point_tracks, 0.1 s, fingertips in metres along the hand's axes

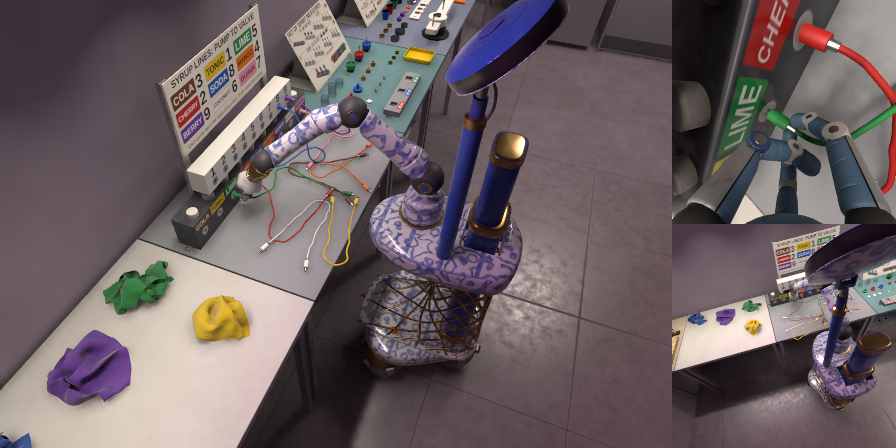R -345 -106 1796, -46 38 80, 75 66 11, 24, tips 0 28 102, 11 11 148, -8 13 146. Base. Camera 2169, -1 -67 -74
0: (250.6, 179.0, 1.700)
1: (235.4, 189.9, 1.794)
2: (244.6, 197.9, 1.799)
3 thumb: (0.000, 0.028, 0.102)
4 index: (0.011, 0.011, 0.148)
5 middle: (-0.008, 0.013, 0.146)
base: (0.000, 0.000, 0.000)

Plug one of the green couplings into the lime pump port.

0: (248.5, 178.3, 1.700)
1: (234.7, 190.4, 1.794)
2: (241.2, 196.0, 1.798)
4 index: (0.001, 0.008, 0.143)
5 middle: (0.000, 0.008, 0.142)
